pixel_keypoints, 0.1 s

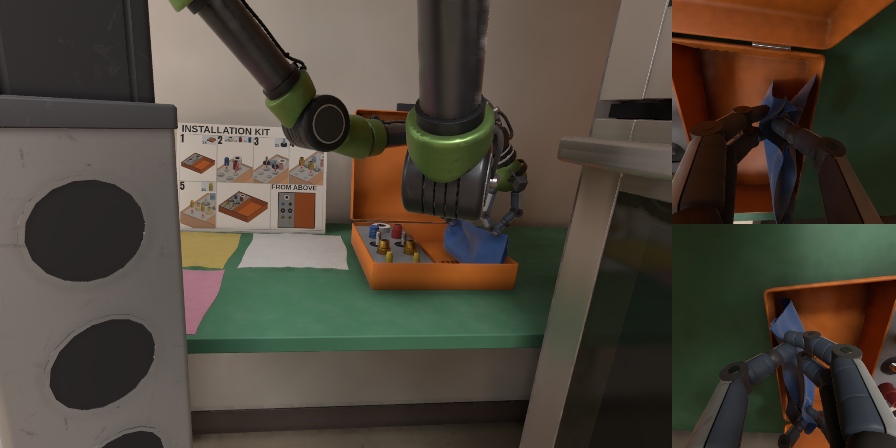R 352 11 843, 1 96 28, -99 4 -9, 0, tips 0 5 139, 12 8 143, -12 2 144. L 316 -13 1007, 1 94 33, 99 -4 9, 0, tips 0 -5 141, 12 -22 145, -12 -15 146. Base. Camera 343, 5 -96 -27

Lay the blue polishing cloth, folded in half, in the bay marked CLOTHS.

R660435504659516504650518504t500515490i500488495m500481489 L622431503621498503614499503t500480485i500514495m500524490 B500500500
